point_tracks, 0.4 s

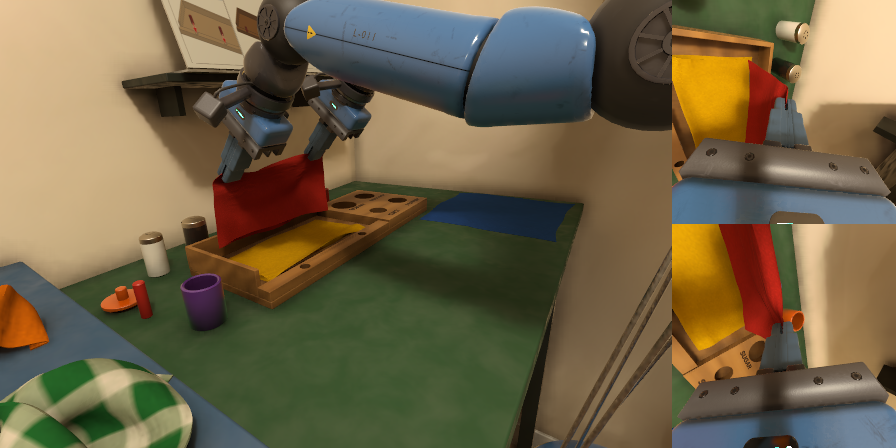R -40 -136 664, -48 60 64, -63 -74 22, 2. L -155 -78 525, -49 60 63, -63 -74 22, 2. Base. Camera 249, -6 -94 -33
0: (345.6, 97.4, 0.588)
1: (317.0, 154.4, 0.662)
2: (309.8, 146.3, 0.667)
10: (258.5, 103.7, 0.449)
11: (225.9, 164.6, 0.528)
12: (234.3, 175.2, 0.523)
base: (0.000, 0.000, 0.000)

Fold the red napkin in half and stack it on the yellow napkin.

0: (346.1, 97.7, 0.588)
1: (316.8, 154.4, 0.662)
2: (310.1, 146.7, 0.667)
10: (258.4, 103.7, 0.449)
11: (225.9, 164.8, 0.527)
12: (233.8, 174.9, 0.523)
